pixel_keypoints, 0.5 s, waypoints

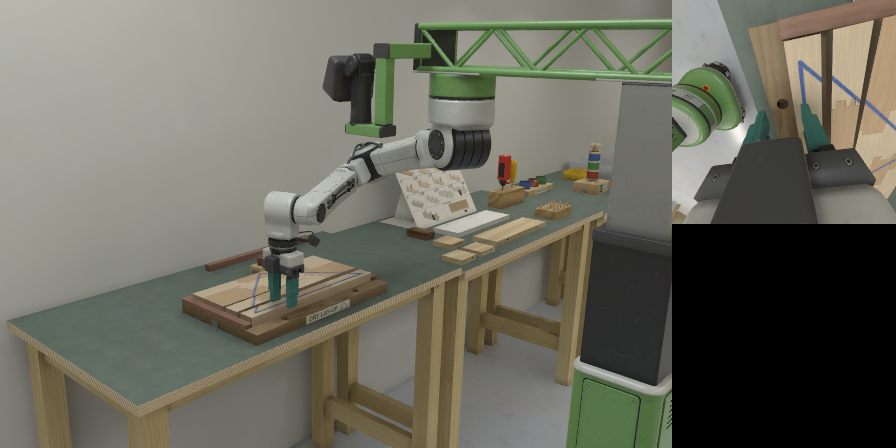R -126 180 1621, -1 97 26, -74 -18 65, 47. Base. Camera 677, 1 -97 -26

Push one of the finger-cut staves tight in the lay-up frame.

R449561495460637495441626495 B500500500
